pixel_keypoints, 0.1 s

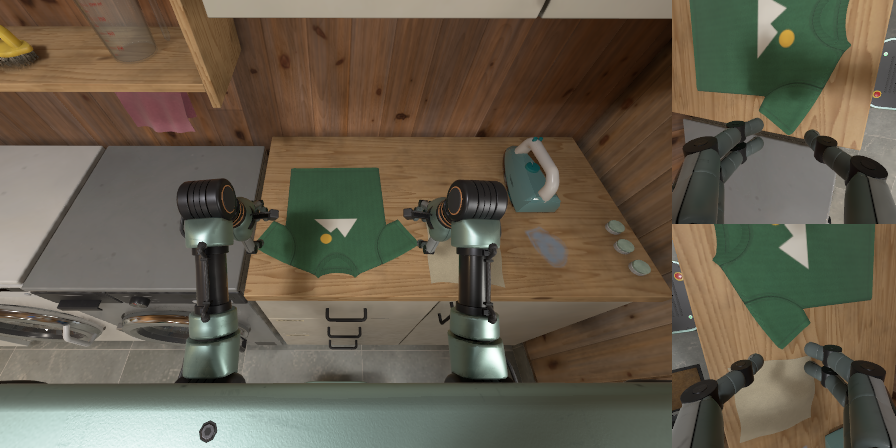R 206 14 700, -9 22 97, 6 -97 22, 44, tips 0 -31 146, 12 30 146, -12 30 147. L -184 14 701, 11 22 97, 2 97 -22, 44, tips 0 31 145, 12 -30 146, -12 -30 147. Base. Head 0 57. Camera 1619, 0 -54 -84

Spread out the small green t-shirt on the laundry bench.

R607491497584528498584489498t500500500i500500500m500500500 L402490497423526499424491496t500500500i500499500m500500500 B536503499 E500499
